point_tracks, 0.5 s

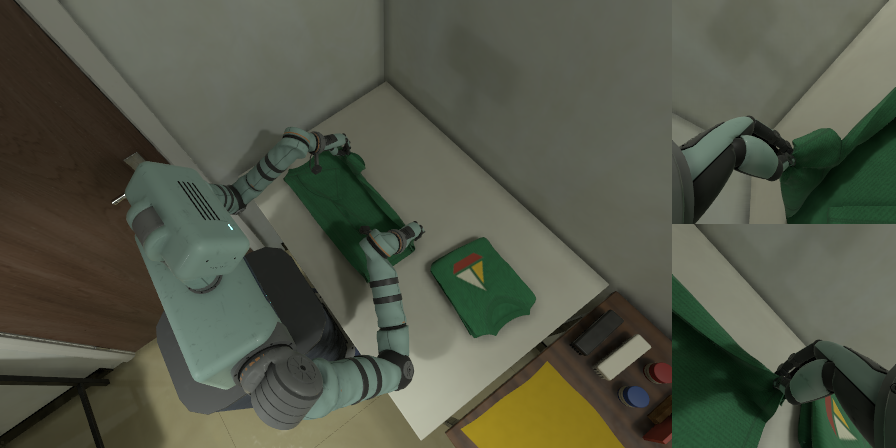R 223 38 1086, 29 28 91, 79 -61 -6, 0, tips 15 41 101, 19 49 106, 4 43 104. L 24 -220 1162, 29 28 91, -79 61 6, 0, tips 14 -40 101, 19 -46 105, 4 -41 102. Base. Camera 1859, -12 -40 -91
0: (406.9, 224.6, 0.977)
1: (408.8, 238.2, 1.087)
2: (414.3, 234.0, 1.086)
3: (0.015, 0.041, 0.101)
4: (0.019, 0.049, 0.106)
5: (0.004, 0.043, 0.104)
10: (331.2, 133.0, 1.053)
11: (340.3, 154.4, 1.163)
12: (345.4, 150.3, 1.162)
13: (0.014, -0.040, 0.101)
14: (0.019, -0.046, 0.105)
15: (0.004, -0.041, 0.102)
base: (0.000, 0.000, 0.000)

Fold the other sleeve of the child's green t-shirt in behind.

0: (400.1, 230.0, 0.977)
1: (405.5, 240.8, 1.087)
2: (410.9, 236.5, 1.085)
3: (0.022, 0.079, 0.066)
4: (0.015, 0.012, 0.079)
5: (0.004, 0.028, 0.094)
10: (318.9, 144.6, 1.063)
11: (331.5, 162.9, 1.173)
12: (336.3, 158.7, 1.171)
13: (0.022, -0.079, 0.065)
14: (0.014, -0.011, 0.080)
15: (0.004, -0.029, 0.094)
